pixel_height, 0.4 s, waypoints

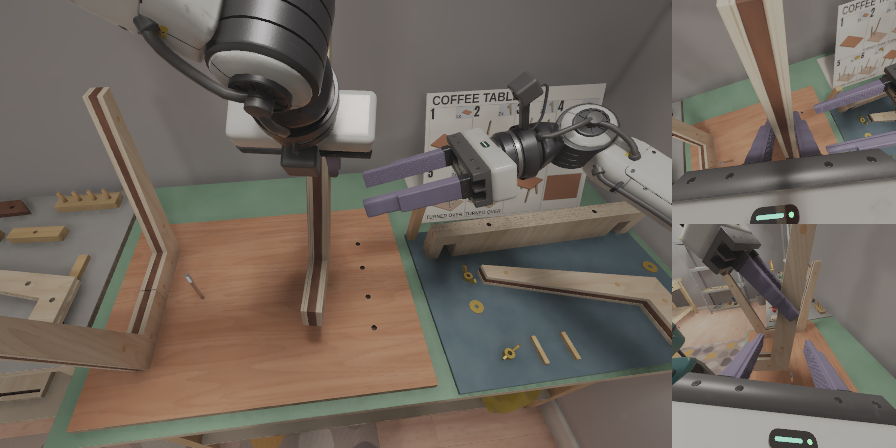R 52 305 319, -94 33 -2, 6 25 97, 72. L -23 275 338, 5 82 58, 100 0 -8, 30. Base. Head 0 50. Camera 596, 0 76 65, 100 0 0

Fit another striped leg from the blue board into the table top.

R437188291501499481514 L330149321500495500470 B500500500 E499500
